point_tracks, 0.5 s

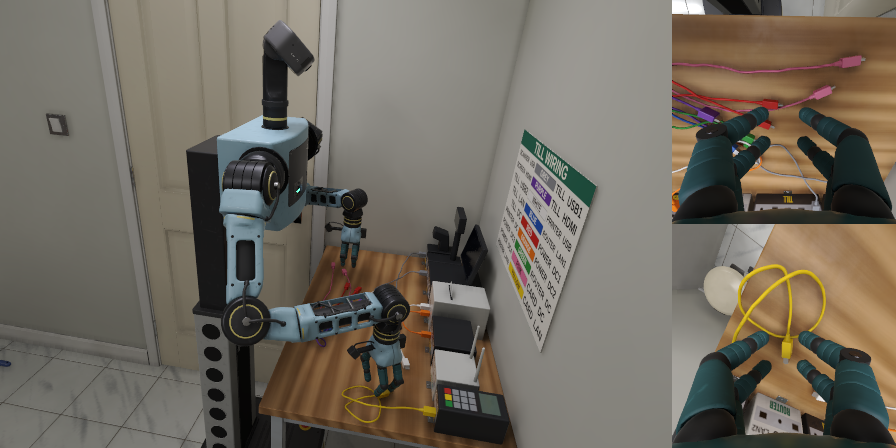R 103 373 981, -6 91 41, -41 -40 82, 30, tips 19 -23 131, 19 23 131, -19 23 131, -19 -23 131. L 46 123 1430, -6 91 41, 16 -40 90, 31, tips 18 23 131, 19 -24 131, -19 -23 131, -19 23 131. Base. Camera 798, 6 -91 -41
0: (384.1, 340.4, 0.931)
1: (383.9, 388.1, 0.960)
2: (373.5, 373.1, 1.001)
3: (0.019, -0.023, 0.131)
4: (0.019, 0.023, 0.131)
5: (-0.019, 0.023, 0.131)
6: (-0.019, -0.023, 0.131)
10: (351.0, 227.3, 1.380)
11: (349.4, 255.3, 1.453)
12: (347.4, 262.3, 1.407)
13: (0.018, 0.023, 0.131)
14: (0.019, -0.024, 0.131)
15: (-0.019, -0.023, 0.131)
16: (-0.019, 0.023, 0.131)
base: (0.000, 0.000, 0.000)

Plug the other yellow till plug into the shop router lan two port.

0: (383.6, 349.2, 0.940)
1: (383.0, 396.2, 0.969)
2: (373.5, 381.0, 1.010)
10: (350.8, 227.4, 1.380)
11: (349.2, 255.4, 1.453)
12: (347.2, 262.4, 1.407)
15: (-0.019, -0.023, 0.132)
16: (-0.019, 0.024, 0.131)
base: (0.000, 0.000, -0.001)
